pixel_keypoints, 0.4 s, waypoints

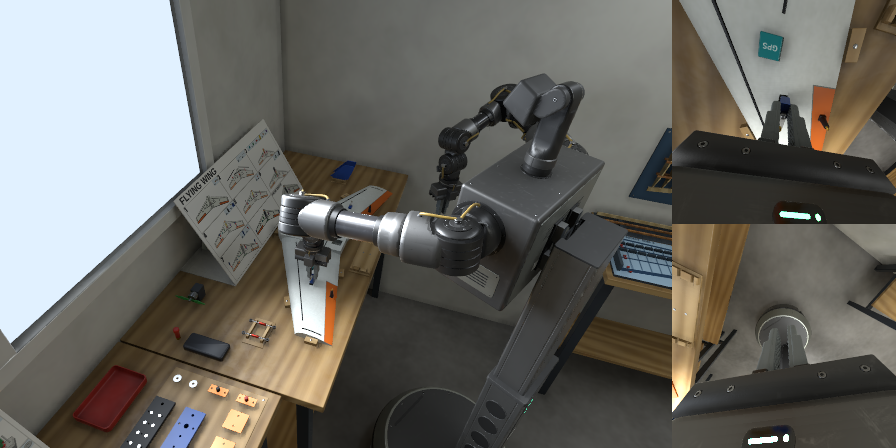R 391 -49 1608, -4 78 62, 92 -21 33, 12. L -79 171 1468, -4 78 63, 95 23 -22, 12. Base. Camera 1116, 4 -78 -62

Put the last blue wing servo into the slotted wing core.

R610439500 L475536502478576503473575501 B500500500
